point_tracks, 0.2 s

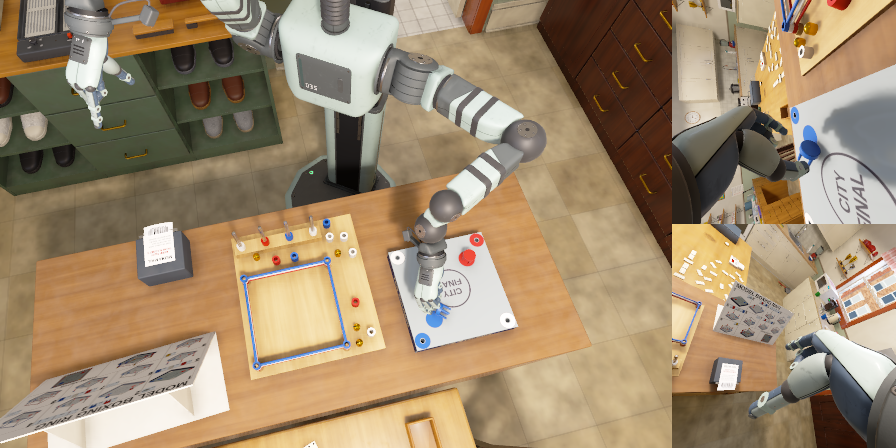R -382 -211 755, 1 40 92, -38 85 -37, 61, tips 13 -11 103, 13 89 104, 5 36 63, -8 34 55. L 236 184 1058, 48 57 67, 48 -80 35, 31, tips 13 -9 104, 13 -69 105, 5 -37 62, -8 -34 55. Base. Camera 1137, -1 -40 -92
0: (73.8, 46.8, 0.645)
1: (125.6, 83.1, 0.770)
2: (99.0, 118.2, 0.741)
3: (0.013, -0.011, 0.103)
4: (0.013, 0.089, 0.104)
5: (0.005, 0.036, 0.063)
6: (-0.008, 0.034, 0.055)
10: (415.4, 274.8, 0.978)
11: (437.5, 290.4, 1.066)
12: (429.0, 308.7, 1.049)
13: (0.013, -0.009, 0.104)
14: (0.013, -0.069, 0.105)
15: (0.005, -0.037, 0.062)
16: (-0.008, -0.034, 0.055)
base: (0.000, 0.000, 0.000)

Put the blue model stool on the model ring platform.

0: (73.5, 46.9, 0.646)
1: (125.5, 83.2, 0.770)
2: (98.7, 118.5, 0.741)
3: (0.013, -0.010, 0.103)
5: (0.005, 0.037, 0.063)
6: (-0.008, 0.033, 0.056)
10: (407.2, 272.8, 0.996)
11: (435.6, 289.8, 1.072)
12: (427.1, 308.0, 1.055)
14: (0.012, -0.068, 0.105)
16: (-0.008, -0.034, 0.054)
